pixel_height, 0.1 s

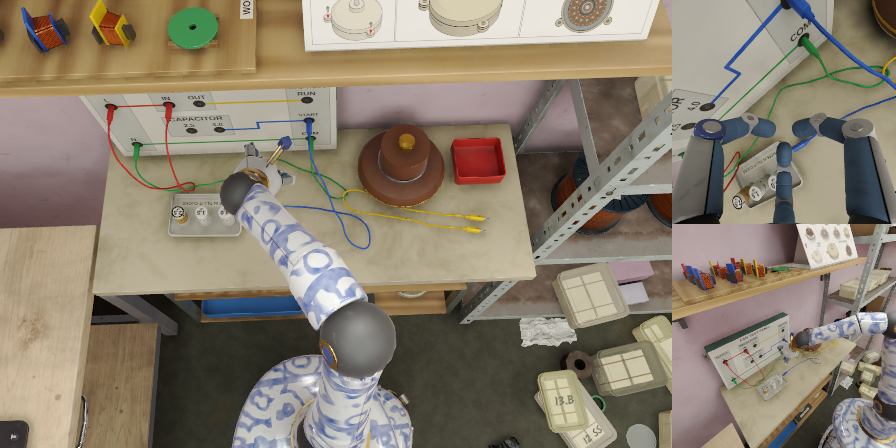R -152 1009 510, 1 82 58, 36 53 -76, 22, tips 0 -19 133, 16 9 132, -16 10 133. Base. Camera 1129, 0 93 36, 100 1 0

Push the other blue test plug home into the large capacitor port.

R259176101486474494499t500500500i500500500m500500500 B500500500
